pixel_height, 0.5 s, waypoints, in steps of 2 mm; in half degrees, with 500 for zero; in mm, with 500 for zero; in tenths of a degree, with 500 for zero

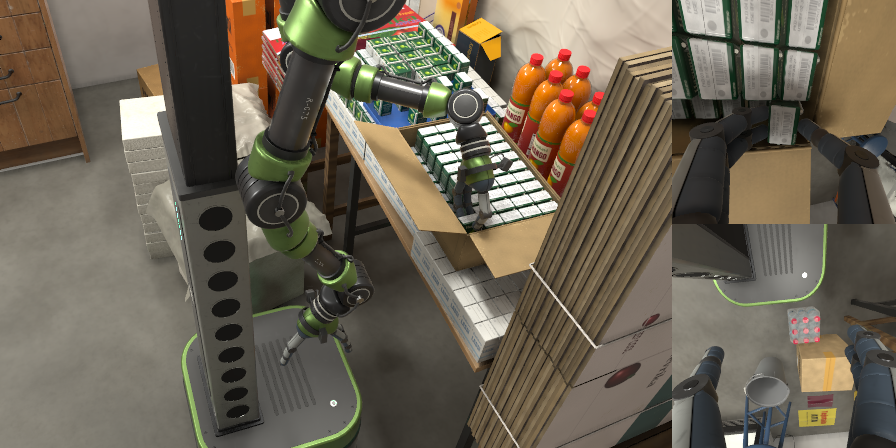R 20 1276 817, 0 100 0, 95 0 33, 126, tips 0 -75 146, 12 74 147, -12 74 147. L 343 1005 991, 6 98 -20, 33 -21 -92, 29, tips 0 23 145, 12 -23 147, -12 -23 147. Base. Camera 1976, 4 72 69, 100 -5 0

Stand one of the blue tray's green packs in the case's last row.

R315351350i500500500m500500500 L469218482492500497504t500503500i500498500m500498500 B500500500
